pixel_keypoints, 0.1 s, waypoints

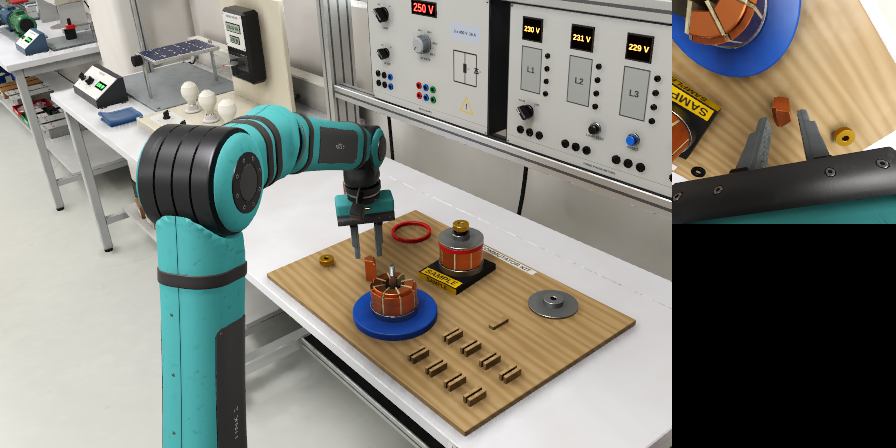R 64 53 1403, 9 88 47, -99 11 -2, 32. Camera 796, -9 -88 -47

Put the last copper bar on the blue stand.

R527464503545540503519545503
